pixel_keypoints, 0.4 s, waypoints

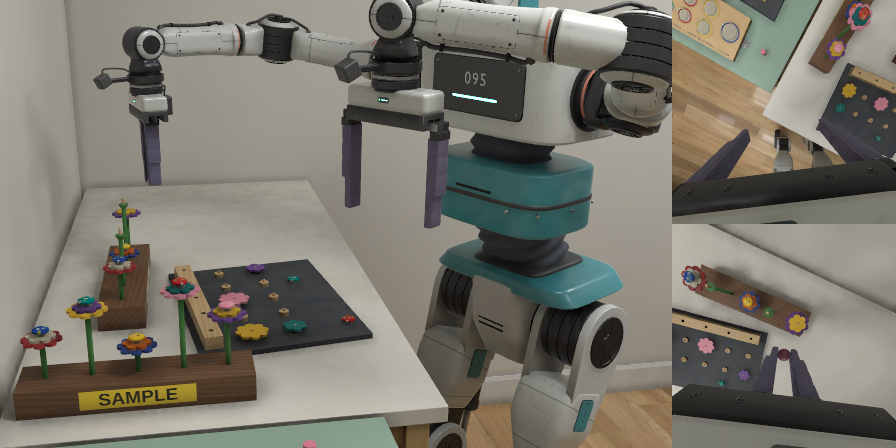R -362 -93 1620, 0 95 30, -43 -27 86, 22. L 76 -23 1132, -1 95 30, -75 -21 63, 128. Camera 602, 1 -95 -30

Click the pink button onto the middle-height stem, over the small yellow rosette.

R285341498291434501288428496 L557346500513459500597491500
